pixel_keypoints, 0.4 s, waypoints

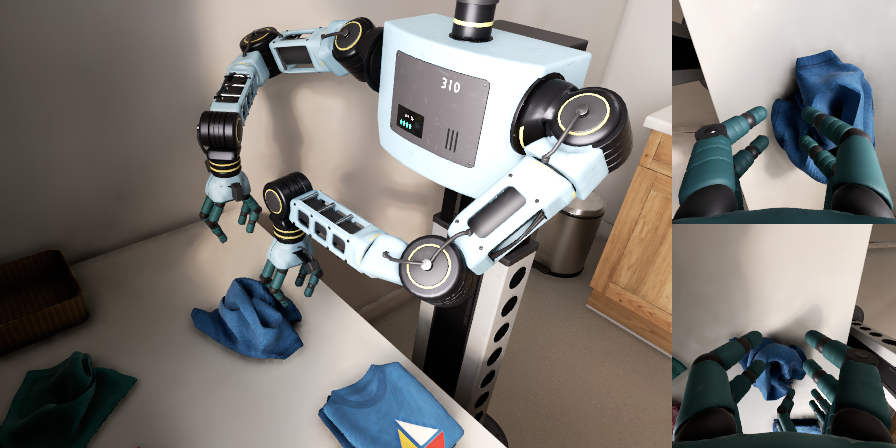R -217 7 1058, -2 83 56, 81 -31 49, 44, tips 19 -30 131, 19 30 131, -19 30 131, -19 -30 131. L -87 132 1004, -2 83 56, -83 29 -47, 35, tips 19 26 131, 19 -25 131, -19 -25 131, -19 25 131. Base. Camera 759, 3 -83 -56

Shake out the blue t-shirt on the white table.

R388423517378504515408489518t500500500i500501500m500501500r500500500 L452536538440615534465597538t500500500i500500500m500500500r500500500 B500500500
